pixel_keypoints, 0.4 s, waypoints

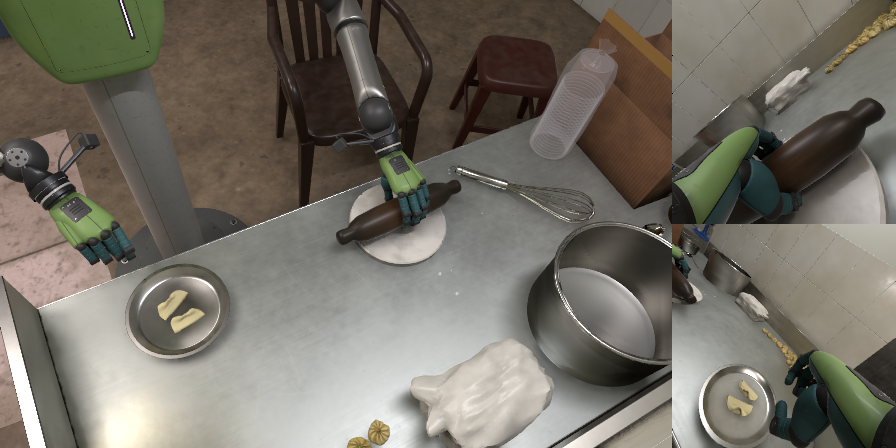R -380 56 918, 23 71 67, 75 30 -58, 13, tips 17 27 106, 17 67 107, 6 43 74, -10 40 66, -22 39 60. L 141 -21 1137, 11 76 64, -46 -53 71, 53, tips 14 -11 124, 20 -79 125, 4 -79 125, -13 -80 121, -28 -80 109. Camera 978, 5 -55 -83

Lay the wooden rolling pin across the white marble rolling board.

R252472500283540502294551498t500500500i500500500m500500500r500500500l500500499 L560418500552471502572498498t500501500i500498500m500499500r500499500l500499500
